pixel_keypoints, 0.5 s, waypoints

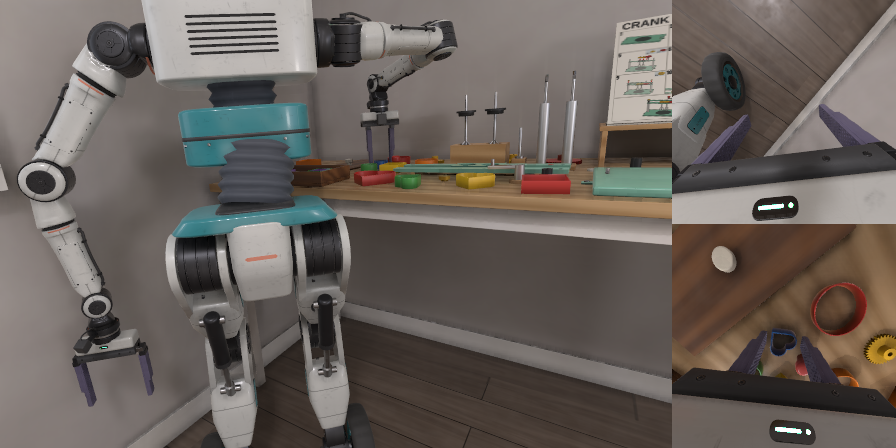R 163 -233 1346, 7 96 26, 99 -10 8, 63. L -550 436 954, 7 96 26, -98 12 -17, 128. Base. Camera 988, -7 -96 -26

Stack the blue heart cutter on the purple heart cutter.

R542353500536405501552403500 L275691500 B500500500
